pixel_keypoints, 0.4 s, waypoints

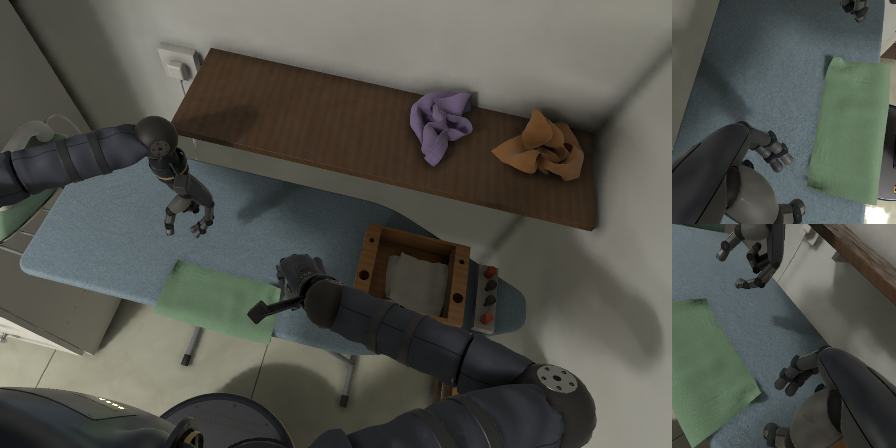R -90 131 878, -19 51 84, -28 -85 45, 37, tips 15 20 124, 24 72 126, 6 73 125, -10 40 66, -21 39 59. L -314 12 933, -44 78 45, -72 0 -69, 39, tips 15 -20 124, 23 -73 125, 6 -73 125, -10 -40 66, -21 -39 59. Base. Camera 1833, 7 -47 -88

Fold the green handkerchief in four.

R460663457453674493445625466t500500500i500500500m500500500r500500499l500500500 L390451481349509490380518487t500500500i500500500m500500500r500500500l500500500 B500500500
